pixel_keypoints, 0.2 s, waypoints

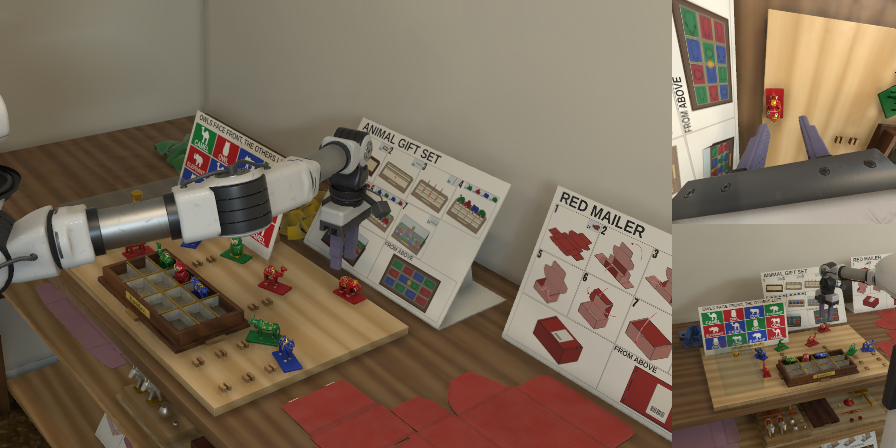R 13 64 1691, -6 90 44, -51 35 -78, 41. Base. Camera 913, 5 -89 -44

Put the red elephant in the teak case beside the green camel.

R519467505526544503505560507
